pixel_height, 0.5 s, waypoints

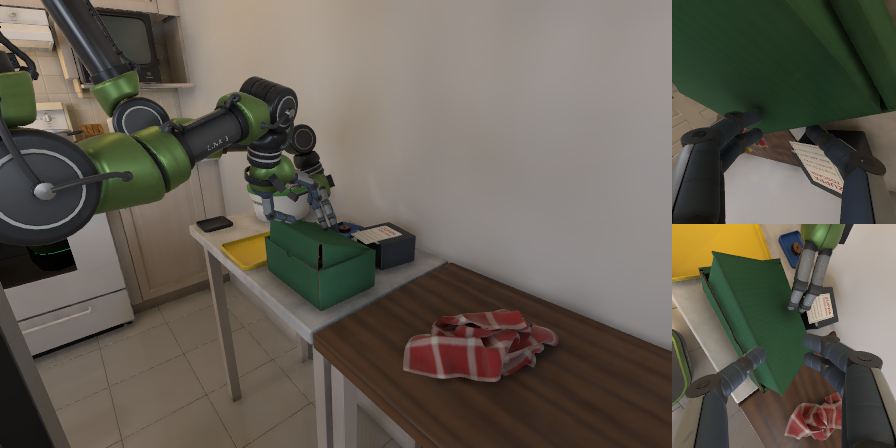R -79 235 689, 39 78 49, 79 -56 25, 40, tips 0 -29 145, 12 29 147, -12 29 147. L -17 323 812, 30 73 -62, 22 58 79, 47, tips 0 33 146, 12 -32 147, -12 -31 146. Base. Camera 436, -1 36 93, 100 2 0

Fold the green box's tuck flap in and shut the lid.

R326229151504509519501i500500499m500500500 L331226111500500500499t500500499i500503500m500500500 B500500500
